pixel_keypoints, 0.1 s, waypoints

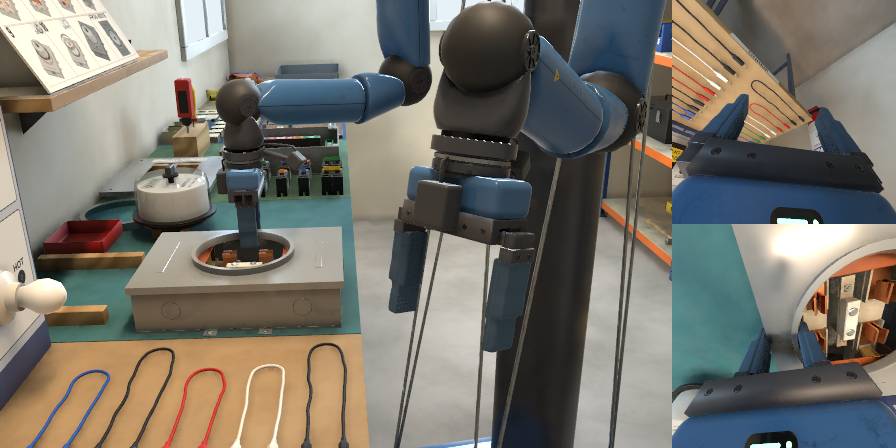R -145 19 1121, 3 94 35, 0 35 -94, 40. L 96 78 567, -12 98 16, 65 20 -74, 94. Base. Camera 475, -3 -94 -35

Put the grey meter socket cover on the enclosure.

R409415503416510497412525505 L632428498666668499564607499 B500500500
